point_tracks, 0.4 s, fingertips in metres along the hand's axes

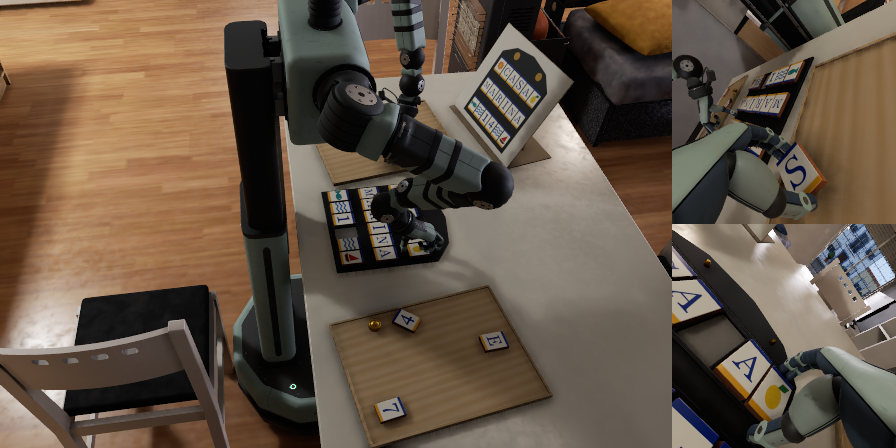R 209 62 1521, 1 68 73, 99 -12 10, 65, tips 12 0 105, 20 78 106, 5 78 105, -8 34 55. L 168 -202 1744, -1 69 73, 30 -69 66, 51, tips 13 -7 105, 20 -71 105, 6 -71 105, -8 -34 48. Base. Camera 1170, 0 -69 -73
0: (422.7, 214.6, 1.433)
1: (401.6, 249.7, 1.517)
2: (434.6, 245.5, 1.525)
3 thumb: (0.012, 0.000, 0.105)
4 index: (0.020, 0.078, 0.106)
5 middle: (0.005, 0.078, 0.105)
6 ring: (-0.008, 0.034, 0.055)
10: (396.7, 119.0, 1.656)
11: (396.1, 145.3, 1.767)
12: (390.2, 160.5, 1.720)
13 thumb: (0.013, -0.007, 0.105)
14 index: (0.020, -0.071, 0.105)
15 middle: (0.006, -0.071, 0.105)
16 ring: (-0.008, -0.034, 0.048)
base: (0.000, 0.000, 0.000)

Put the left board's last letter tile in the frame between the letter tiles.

0: (423.2, 212.4, 1.429)
1: (401.7, 247.8, 1.513)
2: (435.5, 243.5, 1.521)
3 thumb: (0.012, -0.001, 0.105)
4 index: (0.020, 0.079, 0.106)
10: (399.0, 124.6, 1.615)
11: (394.8, 152.8, 1.721)
12: (397.3, 165.7, 1.682)
13 thumb: (0.014, -0.021, 0.104)
14 index: (0.019, -0.063, 0.105)
15 middle: (0.005, -0.063, 0.104)
16 ring: (-0.008, -0.036, 0.047)
